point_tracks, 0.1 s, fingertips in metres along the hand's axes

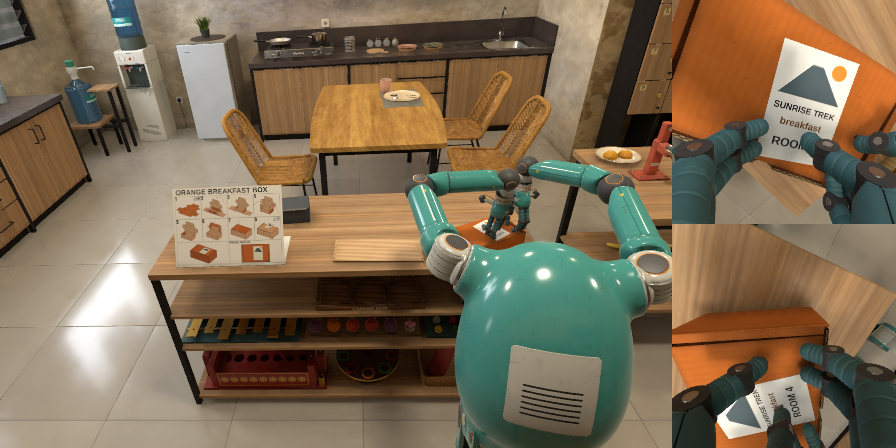R 655 4 1624, -3 87 49, 38 47 -80, 28, tips 0 -23 145, 12 22 146, -12 22 147. L 583 23 1594, 7 72 69, 68 -54 50, 31, tips 0 24 145, 12 -22 147, -12 -28 148. Base. Camera 1813, -6 -84 -54
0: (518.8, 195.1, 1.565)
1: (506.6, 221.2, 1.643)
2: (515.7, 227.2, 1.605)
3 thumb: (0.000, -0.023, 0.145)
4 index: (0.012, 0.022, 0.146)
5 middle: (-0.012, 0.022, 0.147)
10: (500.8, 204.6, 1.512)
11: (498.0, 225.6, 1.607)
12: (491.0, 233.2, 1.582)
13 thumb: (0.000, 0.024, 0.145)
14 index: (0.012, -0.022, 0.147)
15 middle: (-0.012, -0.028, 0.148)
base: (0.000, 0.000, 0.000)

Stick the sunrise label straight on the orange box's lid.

0: (518.1, 197.7, 1.574)
1: (505.6, 223.6, 1.653)
2: (516.2, 230.4, 1.608)
3 thumb: (0.000, -0.032, 0.148)
5 middle: (-0.012, 0.022, 0.146)
10: (499.8, 207.7, 1.514)
11: (497.5, 227.6, 1.609)
12: (492.5, 233.6, 1.593)
13 thumb: (0.000, 0.023, 0.146)
14 index: (0.012, -0.021, 0.147)
15 middle: (-0.012, -0.012, 0.146)
